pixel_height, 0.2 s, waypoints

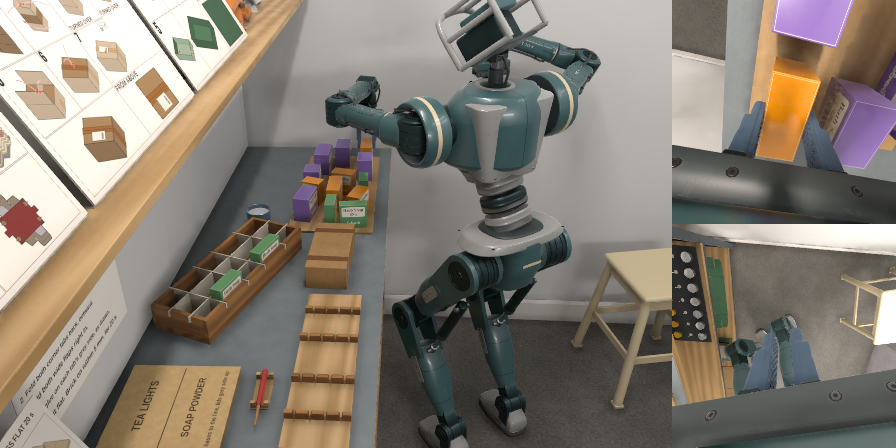R 485 693 2050, 1 100 1, 98 -1 20, 15. L 83 860 2068, -1 100 0, -99 -1 10, 39. Base. Camera 943, -1 49 87, 100 3 0

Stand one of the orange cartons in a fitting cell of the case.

R488095250 L366134116500500500491 B500500500
